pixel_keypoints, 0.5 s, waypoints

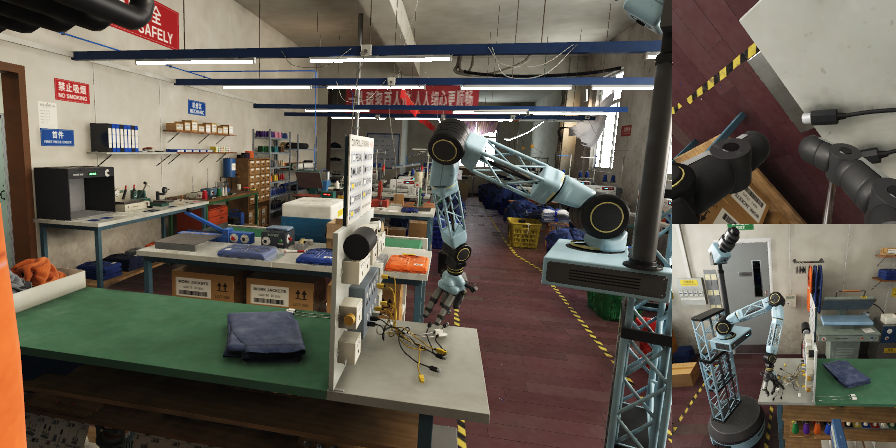R 470 336 1939, 6 87 49, -77 35 -53, 21, tips 0 -23 176, 30 125 157, 0 22 178, -30 125 157. Base. Camera 702, 3 -99 -15

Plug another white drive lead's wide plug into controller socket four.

R616590501617623500612628503t500500500i500500500m500500499r500500500 B500500500
